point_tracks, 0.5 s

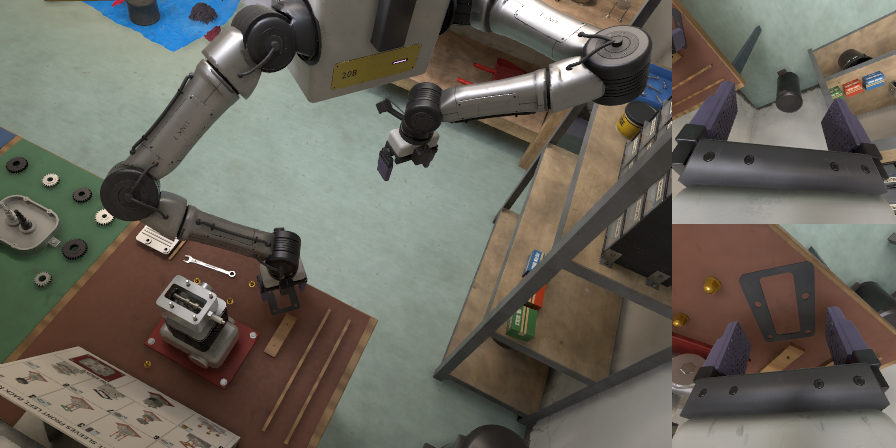R -132 154 1222, -11 54 84, 94 -21 26, 83. L 151 -131 1113, -12 53 84, 89 -32 33, 94. Base. Camera 1164, 12 -53 -84
0: (281.9, 263.0, 1.121)
1: (260.0, 291.4, 1.208)
2: (301.1, 281.1, 1.235)
10: (416.6, 126.2, 1.012)
11: (424.4, 156.7, 1.131)
12: (380.9, 171.1, 1.094)
base: (0.000, 0.000, 0.000)

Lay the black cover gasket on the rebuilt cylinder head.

0: (281.7, 269.6, 1.148)
1: (260.1, 296.6, 1.235)
2: (300.2, 286.5, 1.263)
10: (416.8, 126.1, 1.012)
11: (424.5, 156.6, 1.131)
12: (381.0, 171.0, 1.094)
